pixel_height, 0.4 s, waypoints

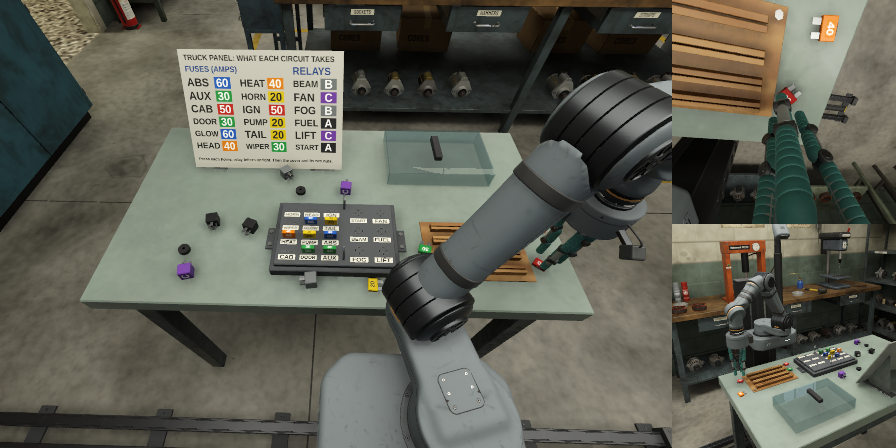R 463 594 349, 1 100 0, 63 -1 78, 30. Base. Head 2 54. Camera 647, 0 81 59, 100 0 0

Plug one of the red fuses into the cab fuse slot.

R549256052500500500483 B500500500 E499500
